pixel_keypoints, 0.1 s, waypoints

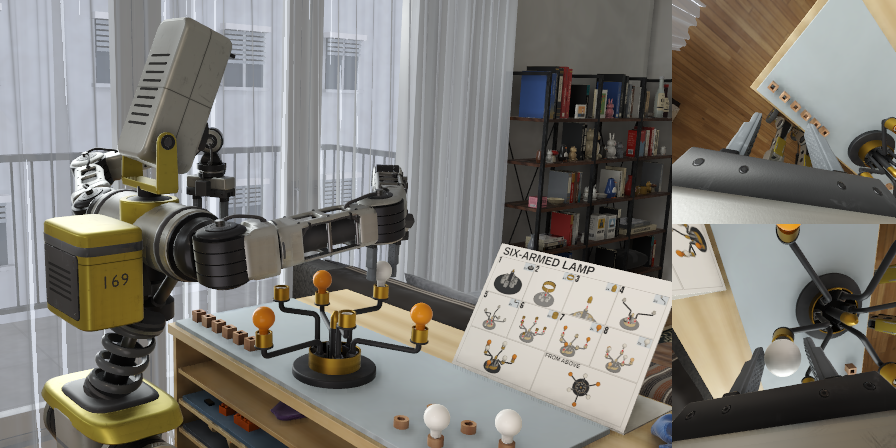R 101 108 1613, -4 98 17, -74 9 -67, 54. L -310 1 1817, -3 98 19, 93 10 -37, 60. Base. Camera 613, 3 -98 -18

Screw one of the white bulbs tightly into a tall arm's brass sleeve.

R547492500546566507543577493 L375428500389502500361497500 B500500500
